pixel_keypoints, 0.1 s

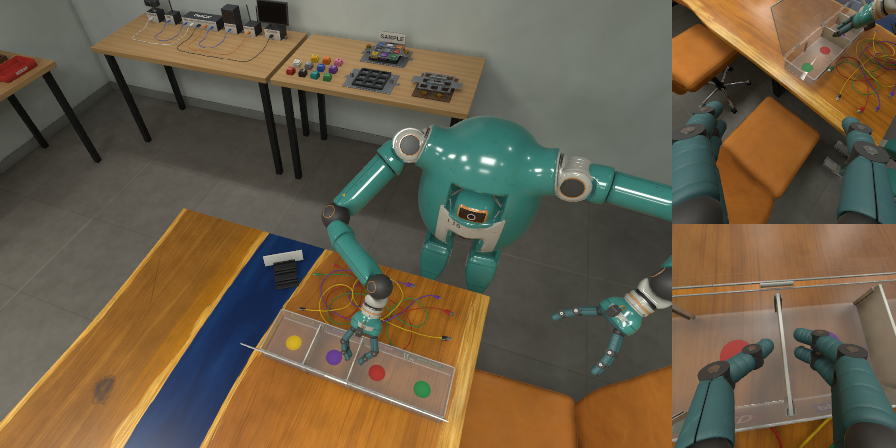R 57 391 1251, -28 92 26, -90 -35 26, 22, tips 0 -20 145, 12 19 147, -12 19 147. L 582 285 1025, -64 65 40, -31 -70 65, 126, tips 0 75 145, 12 -74 147, -12 -74 147. Base. Camera 2017, -4 -66 -75

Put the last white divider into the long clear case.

R531632471526691471510679475t500500500i500500500m500500500 L783632500 B500500500
